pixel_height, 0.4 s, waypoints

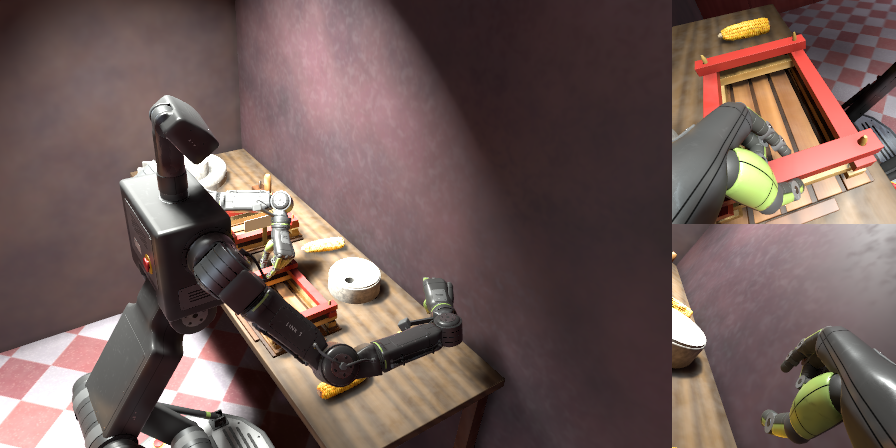R 299 995 1216, 6 73 68, -7 -68 73, 30, tips 15 16 124, 15 78 126, 6 43 74, -10 41 66, -22 39 60. L -166 1087 1425, -44 87 -21, -55 -8 83, 16, tips 15 -24 125, 16 -65 126, 6 -45 63, -10 -43 56, -22 -41 52. Base. Camera 1175, 3 53 84, 100 -5 0

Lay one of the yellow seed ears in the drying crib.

R427296180500501499501t500500500i500500500m500500500r500500500l500500500 L266270088500500500515t500508500i500486499m500501509r500502506l501503504 B500500500
